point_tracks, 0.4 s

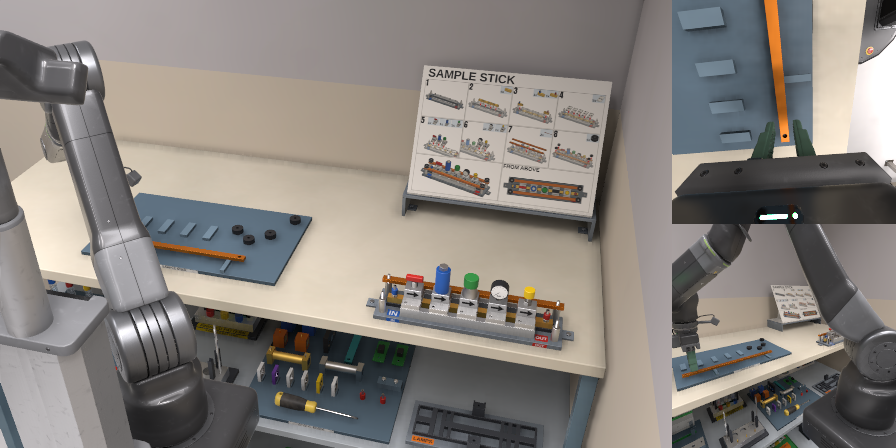R -505 9 1628, 1 84 54, -27 52 -81, 25. Base. Camera 933, -1 -84 -54
0: (100.3, 180.4, 1.563)
1: (115.3, 221.8, 1.646)
2: (104.8, 232.4, 1.610)
base: (0.000, 0.000, 0.000)

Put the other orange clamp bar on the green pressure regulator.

0: (101.6, 182.2, 1.566)
1: (116.4, 223.5, 1.649)
2: (106.0, 234.1, 1.613)
